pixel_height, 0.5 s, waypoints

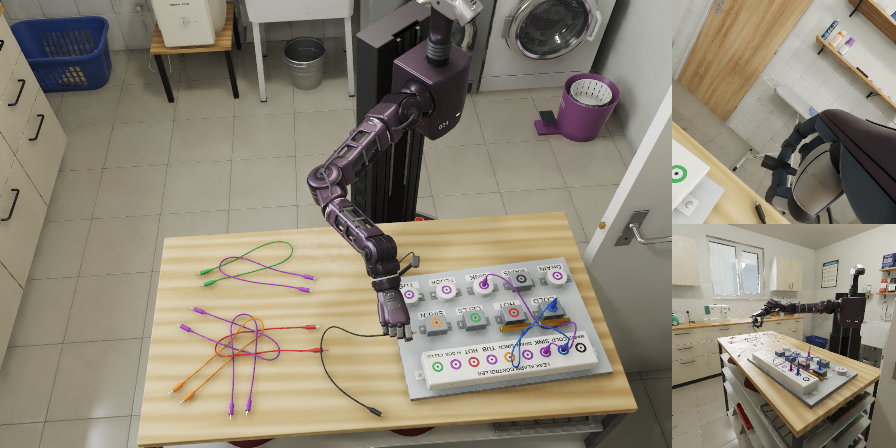R 116 1236 632, 13 94 -30, 16 -32 -93, 1, tips 15 28 91, 18 47 92, 5 38 53, -9 36 47, -18 35 43. Base. Camera 1427, -2 79 61, 100 3 0

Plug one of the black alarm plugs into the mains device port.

R402335191500500500499t501508496i500493496m500500500r500499500l501499501 B409506500
